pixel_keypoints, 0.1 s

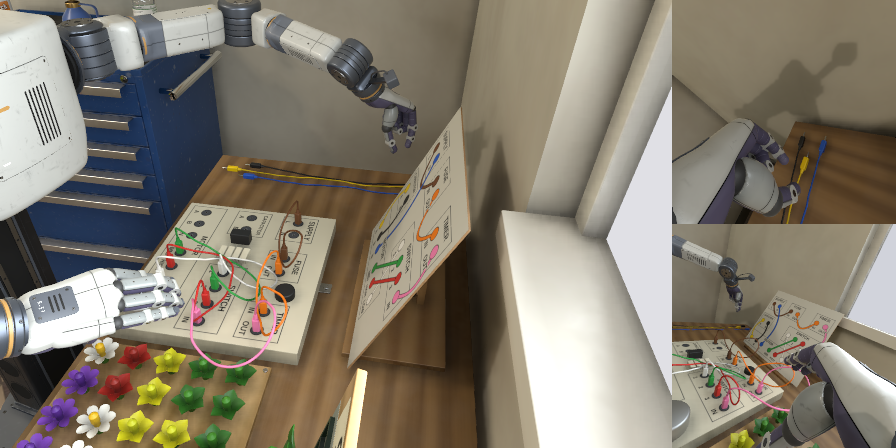R -260 109 639, 21 36 91, 84 -54 2, 96, tips 15 -12 123, 21 106 124, 4 106 125, -13 107 122, -28 104 102. L 143 -176 1127, 12 89 45, -81 34 -47, 14, tips 15 -27 124, 15 -67 125, 6 -44 74, -10 -40 66, -22 -39 59. Base. Camera 661, 2 -80 -60

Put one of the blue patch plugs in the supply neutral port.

R227593500t500500500i500500500r500500500 L561318514569400506577388515t500501500i499500500m500500499r500500499l501500500 B500500500
